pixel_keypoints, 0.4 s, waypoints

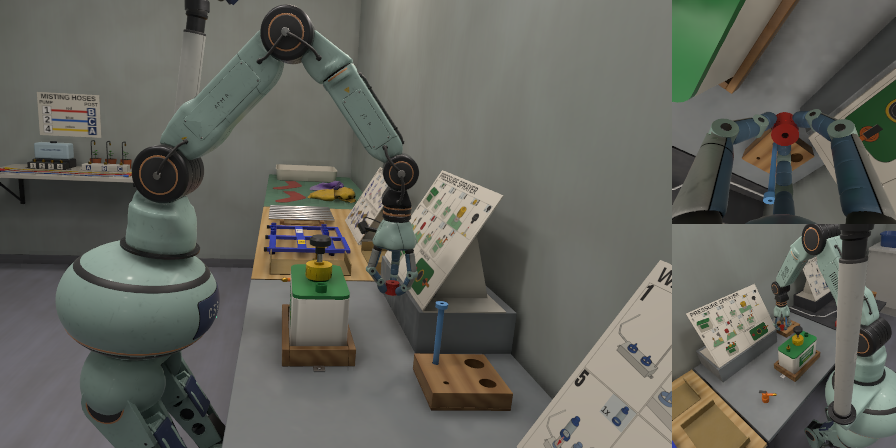R 121 136 1110, -5 97 23, 96 -2 30, 23, tips 0 -18 146, 17 10 146, -18 10 146. Base. Camera 1278, 5 -97 -22

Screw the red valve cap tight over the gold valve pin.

R549448496539529497551528495t500521489i475484483m526485483
